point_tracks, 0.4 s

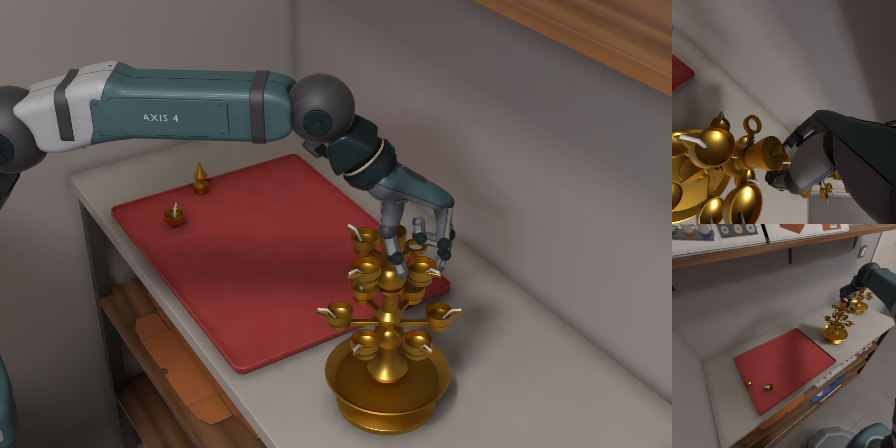R 102 48 1166, 6 94 32, 96 -14 22, 18, tips 15 24 124, 15 70 125, 7 45 63. Base. Camera 930, 0 -83 -55
0: (415.9, 167.2, 1.127)
1: (404.7, 265.7, 1.162)
2: (434.4, 261.0, 1.170)
3: (0.015, 0.024, 0.124)
4: (0.015, 0.070, 0.125)
5: (0.007, 0.045, 0.063)
base: (0.000, 0.000, 0.000)

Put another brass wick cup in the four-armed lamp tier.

0: (416.2, 166.8, 1.128)
1: (402.1, 265.7, 1.161)
2: (437.4, 260.1, 1.171)
3: (0.015, 0.019, 0.124)
4: (0.015, 0.075, 0.125)
